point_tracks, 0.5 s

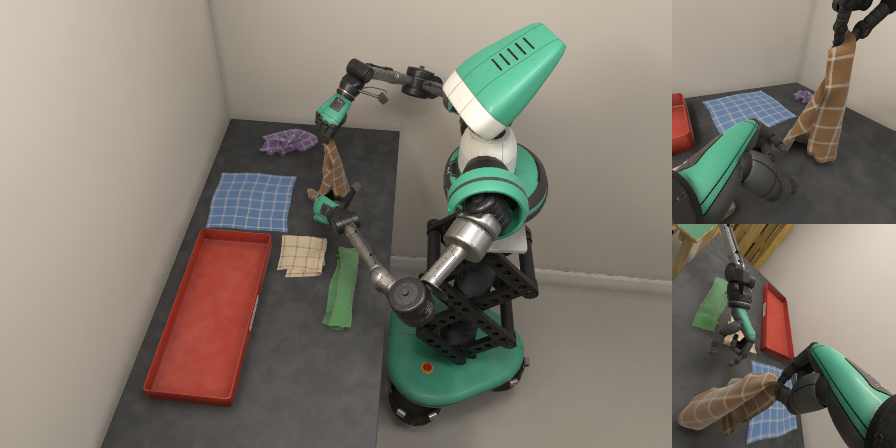R -24 -254 1758, -27 63 72, -51 54 -67, 0, tips 16 40 123, 17 55 124, 7 45 63, -11 43 56, -22 42 51. L -5 -59 1814, 28 -1 96, 89 39 -25, 25, tips 15 -19 125, 15 -75 126, 6 -43 74, -10 -40 66, -22 -39 59. Base. Camera 2229, 0 -68 -74
0: (337.9, 107.6, 1.671)
1: (328.8, 137.1, 1.765)
2: (325.3, 140.1, 1.752)
3: (0.016, 0.040, 0.123)
4: (0.017, 0.055, 0.124)
5: (0.007, 0.045, 0.063)
6: (-0.011, 0.043, 0.056)
7: (-0.022, 0.042, 0.051)
10: (321.8, 203.2, 1.699)
11: (339.9, 206.8, 1.808)
12: (327.0, 201.3, 1.820)
13: (0.015, -0.019, 0.125)
14: (0.015, -0.075, 0.126)
15: (0.006, -0.043, 0.074)
16: (-0.010, -0.040, 0.066)
17: (-0.022, -0.039, 0.059)
base: (0.000, 0.000, 0.000)

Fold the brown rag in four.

3: (0.017, 0.050, 0.120)
4: (0.018, 0.044, 0.120)
5: (0.007, 0.045, 0.064)
7: (-0.021, 0.042, 0.052)
10: (316.9, 204.3, 1.731)
11: (338.4, 204.1, 1.834)
12: (325.8, 198.8, 1.848)
15: (0.006, -0.044, 0.074)
17: (-0.021, -0.039, 0.059)
